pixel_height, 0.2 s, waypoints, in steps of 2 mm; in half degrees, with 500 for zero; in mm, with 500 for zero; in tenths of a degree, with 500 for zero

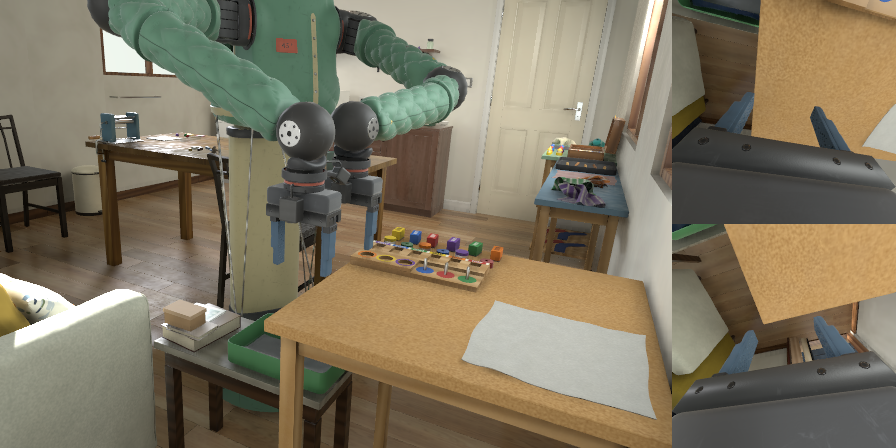R -41 284 746, 0 100 0, 88 0 -48, 80. L 35 284 884, 0 100 0, 88 0 -48, 80. Base. Camera 1151, 1 28 96, 100 -5 0

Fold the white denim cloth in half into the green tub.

R301261434 L346237434 B517515500
